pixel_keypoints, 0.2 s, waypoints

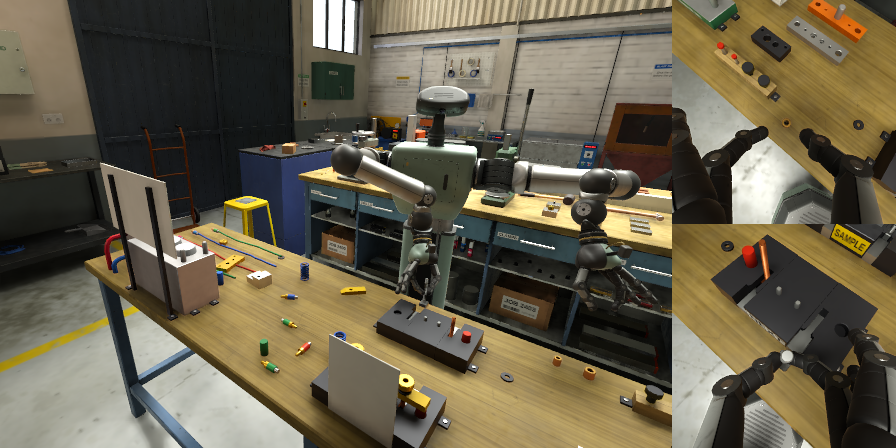R 281 208 1085, -1 96 -29, -99 -5 -14, 3, tips 0 -10 144, 23 78 145, 0 10 146, -23 83 143. L 652 195 843, -2 97 -25, -100 -2 1, 35, tips 0 27 145, 23 -102 129, 0 -26 146, -23 -102 129. Base. Camera 655, 2 -94 -35

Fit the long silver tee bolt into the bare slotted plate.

R582546491587602490583602491t500519490i500500500m500471483r500500500 L756545500751617500777618500t500501500i500500500m500500500r500500500 B500500500
